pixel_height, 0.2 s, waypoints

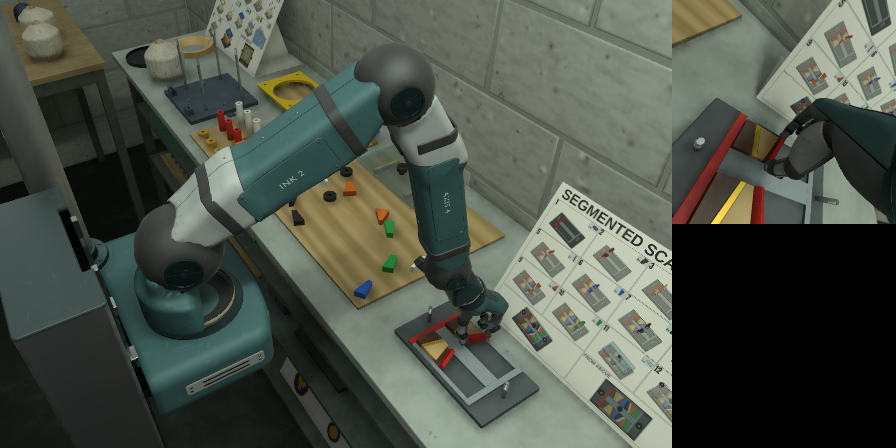R 252 900 721, -8 99 -8, 93 10 35, 25, tips 15 18 125, 15 72 125, 7 45 63. Base. Camera 939, -1 65 76, 100 2 0

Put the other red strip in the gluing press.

R475334037503500493485t500509499i501493499m500500500 B500500500
